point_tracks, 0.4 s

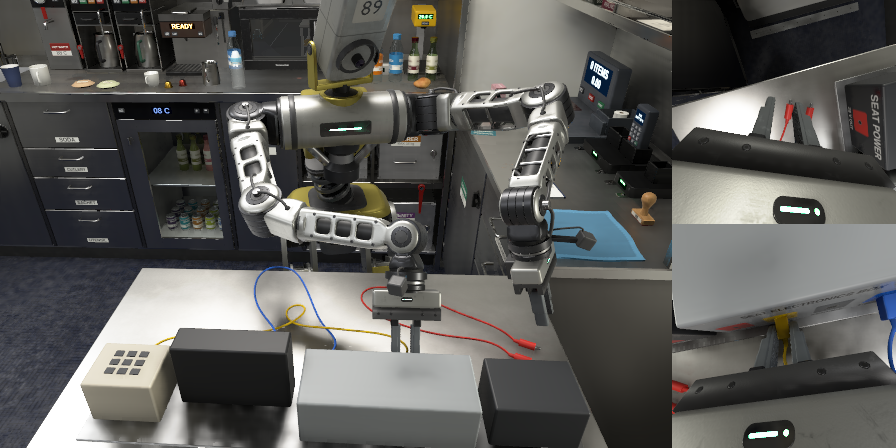R 115 230 843, -2 100 -6, -100 -2 6, 17. L 367 157 895, 30 89 33, -51 45 -73, 26. Base. Camera 676, -1 -86 -52
0: (404.9, 289.1, 0.849)
1: (415.3, 362.1, 0.842)
2: (392.9, 361.4, 0.844)
10: (531.0, 252.5, 0.856)
11: (540.2, 319.6, 0.879)
12: (545.7, 304.7, 0.912)
base: (0.000, 0.000, 0.000)

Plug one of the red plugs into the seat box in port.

0: (405.1, 284.9, 0.851)
1: (418.9, 357.9, 0.843)
2: (389.5, 356.9, 0.846)
10: (529.5, 253.9, 0.854)
11: (538.9, 321.1, 0.876)
12: (544.4, 306.1, 0.910)
